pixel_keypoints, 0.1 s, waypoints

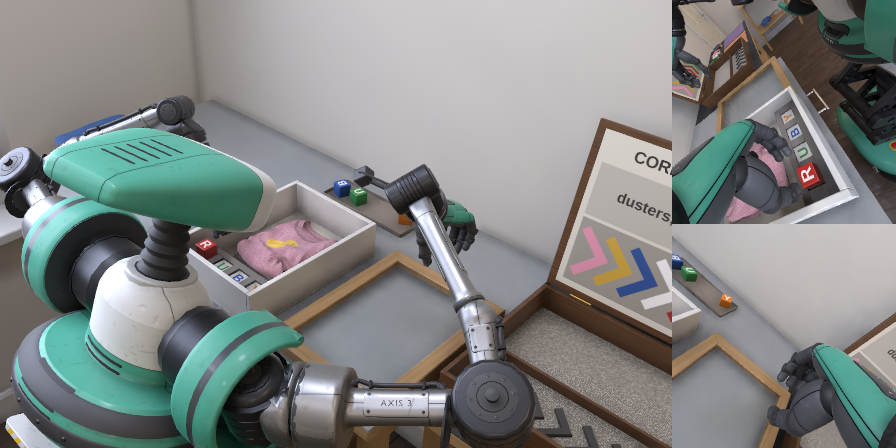R 169 46 1207, 4 79 62, 61 -51 61, 34, tips 15 22 125, 21 71 125, 4 71 125, -13 71 121, -28 74 109. L -238 1 1347, -8 80 59, -75 -44 50, 36, tips 15 -21 124, 23 -72 126, 6 -72 126, -10 -40 66, -22 -39 59. Base. Camera 873, 2 -83 -56

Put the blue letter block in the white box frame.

R601452500588552498606524501t500500500i500500500m500500501r500500501l500500500 L374415499367487498384504500t500500500i501500500m500500500r500500500l500500500 B500500500
